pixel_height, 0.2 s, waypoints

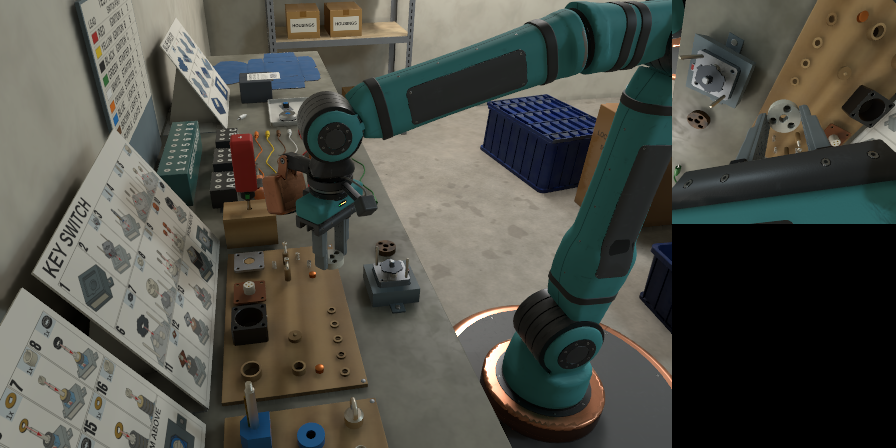R -14 498 687, 0 100 0, -63 0 -78, 40. Camera 596, -1 54 84, 100 1 0

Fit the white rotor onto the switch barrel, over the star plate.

R370245100500477499461
